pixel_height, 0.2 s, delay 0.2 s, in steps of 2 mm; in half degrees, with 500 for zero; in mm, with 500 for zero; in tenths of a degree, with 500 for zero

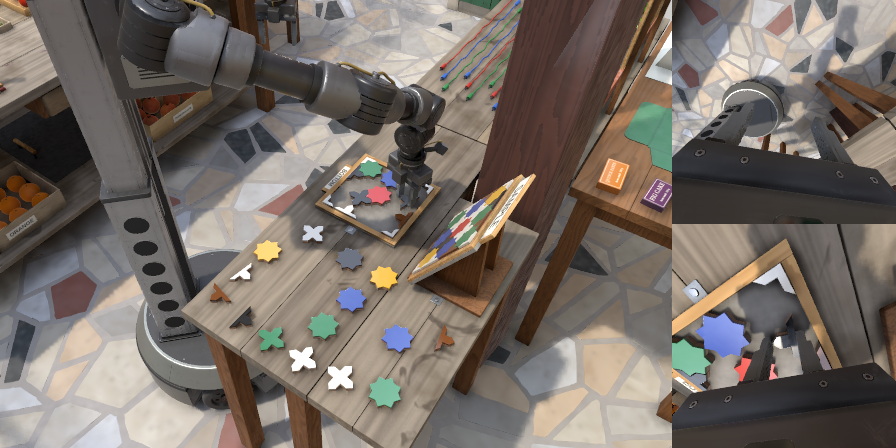R 178 1051 1023, -1 100 0, 62 0 -78, 33. L -168 895 1511, 0 100 -1, 99 0 -11, 80. Base. Camera 1879, 0 75 66, 100 0 0

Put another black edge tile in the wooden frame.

R408191423500494500488 L278039492 B500500500
